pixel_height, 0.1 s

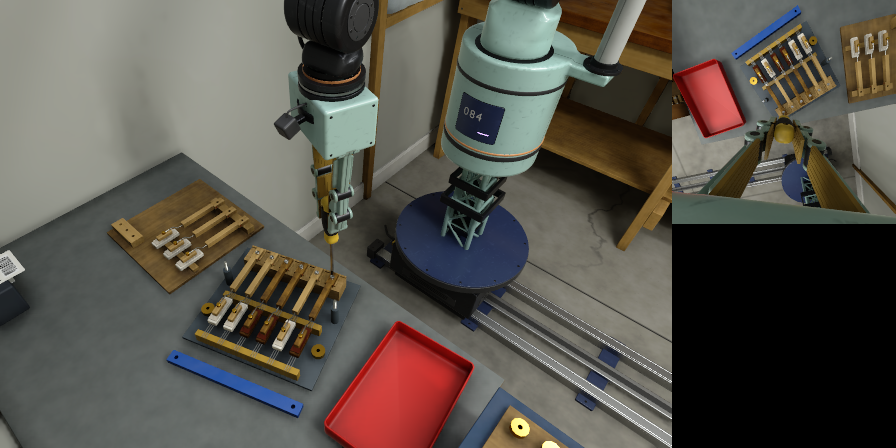R -2 551 565, 0 100 0, -46 0 89, 31. Base. Camera 785, 1 72 70, 100 -1 0

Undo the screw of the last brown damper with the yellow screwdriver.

R331213229500500501491 B500500500
